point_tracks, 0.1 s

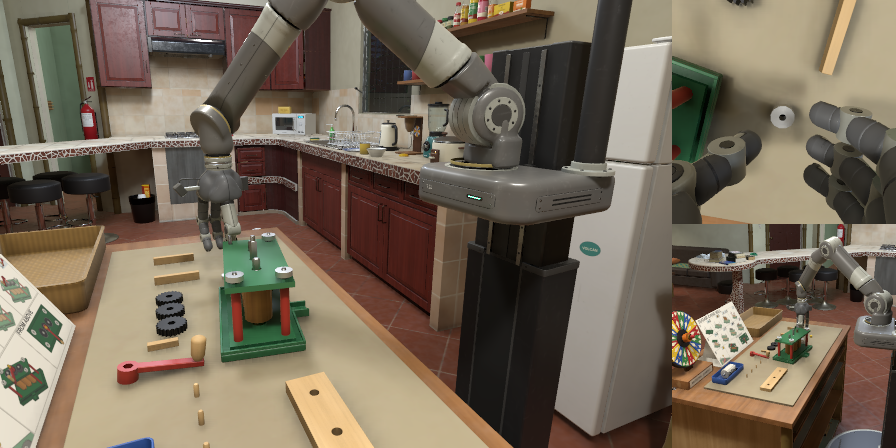R -262 44 996, 0 97 26, -55 -22 81, 38, tips 0 -31 176, 30 29 178, 0 29 178, -30 30 178. Base. Camera 412, 0 -96 -26
0: (219.8, 191.6, 0.965)
1: (227.9, 245.1, 0.973)
2: (219.6, 238.9, 1.019)
3: (0.000, -0.031, 0.176)
4: (0.030, 0.029, 0.178)
5: (0.000, 0.029, 0.178)
6: (-0.030, 0.030, 0.178)
base: (0.000, 0.000, 0.000)

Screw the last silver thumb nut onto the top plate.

0: (221.1, 201.3, 0.969)
1: (231.0, 254.0, 0.981)
2: (218.5, 248.1, 1.021)
3: (0.000, -0.032, 0.176)
6: (-0.030, 0.029, 0.178)
